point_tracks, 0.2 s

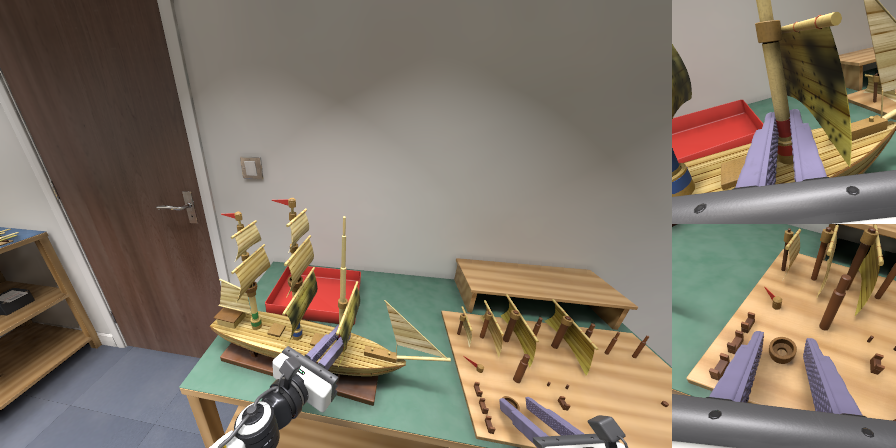R 391 390 543, -3 11 99, 100 -3 3, 47. L 14 266 616, 54 -26 80, 84 22 -50, 15. Base. Camera 624, 0 -92 -40
0: (571.5, 449.4, 0.424)
1: (502.8, 406.5, 0.542)
2: (533.3, 404.8, 0.544)
10: (309.9, 368.4, 0.520)
11: (347.0, 336.2, 0.607)
12: (334.9, 330.0, 0.624)
base: (0.000, 0.000, 0.000)

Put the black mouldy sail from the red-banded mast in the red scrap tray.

0: (581.6, 455.8, 0.395)
1: (506.7, 408.8, 0.514)
2: (539.0, 407.3, 0.515)
10: (310.0, 368.4, 0.519)
11: (344.4, 334.8, 0.610)
12: (337.3, 331.2, 0.620)
